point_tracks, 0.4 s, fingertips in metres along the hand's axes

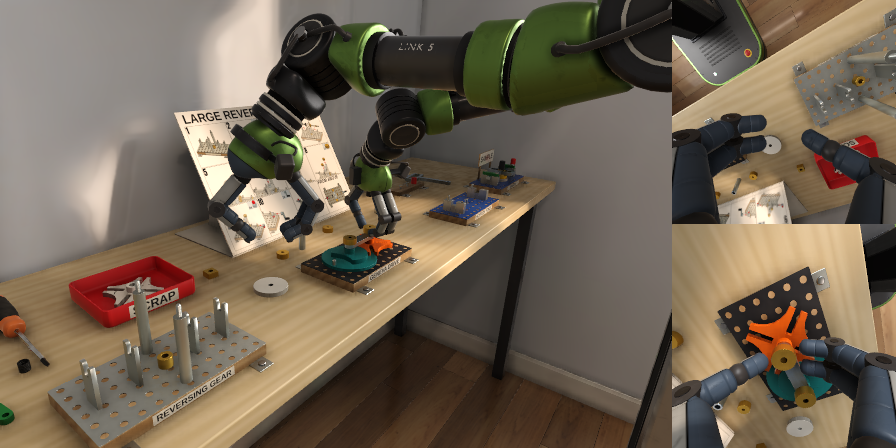R 65 15 877, -1 94 35, 55 30 -78, 30, tips 0 -24 129, 12 23 130, -12 23 131. L -87 21 590, -2 94 35, -95 10 -30, 34, tips 0 26 129, 12 -25 131, -12 -24 130. Base. Camera 1177, 2 -94 -35
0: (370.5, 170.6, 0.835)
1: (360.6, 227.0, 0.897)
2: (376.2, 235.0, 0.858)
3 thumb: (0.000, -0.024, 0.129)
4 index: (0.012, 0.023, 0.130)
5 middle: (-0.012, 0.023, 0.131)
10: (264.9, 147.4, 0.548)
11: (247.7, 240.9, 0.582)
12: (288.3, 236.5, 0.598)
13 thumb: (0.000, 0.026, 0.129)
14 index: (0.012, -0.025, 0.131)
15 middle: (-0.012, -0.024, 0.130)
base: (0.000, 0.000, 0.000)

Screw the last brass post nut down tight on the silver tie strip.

0: (371.2, 170.4, 0.835)
1: (358.5, 229.0, 0.884)
2: (376.8, 232.3, 0.871)
3 thumb: (0.000, -0.017, 0.127)
4 index: (0.012, 0.017, 0.129)
5 middle: (-0.012, 0.016, 0.130)
10: (264.9, 147.4, 0.548)
11: (247.7, 240.8, 0.582)
12: (288.2, 236.6, 0.598)
